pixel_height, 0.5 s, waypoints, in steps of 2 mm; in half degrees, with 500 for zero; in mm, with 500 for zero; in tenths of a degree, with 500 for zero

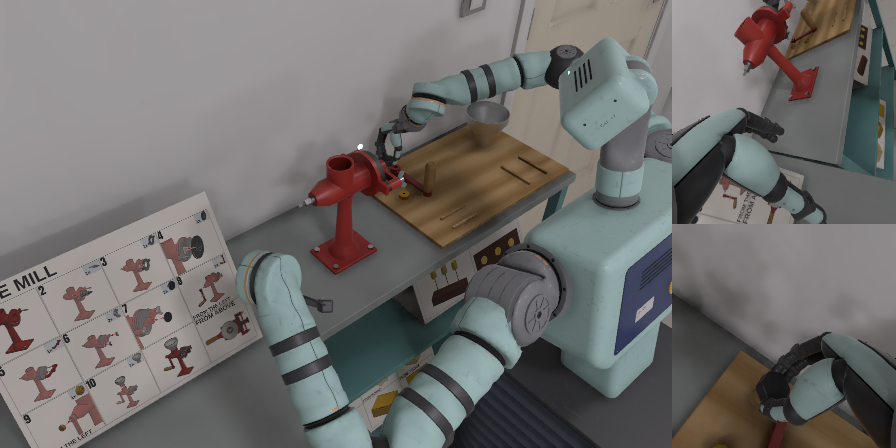R 128 872 1214, -6 98 -18, -54 12 83, 27, tips 13 18 104, 21 57 106, 6 58 105. L -73 796 678, 0 100 0, -1 0 -100, 81, tips 13 10 103, 18 -89 104, 3 -89 105. Base. Camera 1779, 0 67 75, 100 0 0

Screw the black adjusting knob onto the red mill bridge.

R392159471445533515486t502514497i499492498m500495498 L289309492 B500500500
